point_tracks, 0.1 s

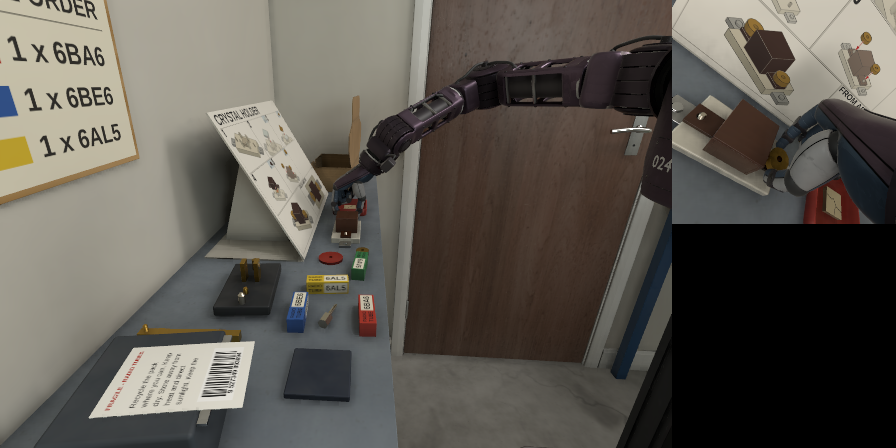R 26 -22 806, 1 93 37, -98 -6 17, 15, tips 12 20 104, 15 57 106, 6 38 53, -8 34 48, -18 34 43. Base. Camera 310, 0 -93 -37
0: (346.6, 160.9, 0.762)
1: (354.0, 213.6, 0.803)
2: (339.0, 212.8, 0.809)
3: (0.012, 0.020, 0.104)
4: (0.015, 0.057, 0.106)
5: (0.006, 0.038, 0.053)
6: (-0.008, 0.034, 0.048)
7: (-0.018, 0.034, 0.043)
base: (0.000, 0.000, 0.000)

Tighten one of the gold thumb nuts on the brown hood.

0: (347.2, 160.8, 0.763)
1: (354.8, 212.5, 0.810)
2: (339.0, 213.6, 0.804)
3: (0.012, 0.019, 0.104)
4: (0.014, 0.058, 0.105)
5: (0.006, 0.037, 0.058)
6: (-0.008, 0.034, 0.052)
7: (-0.017, 0.033, 0.046)
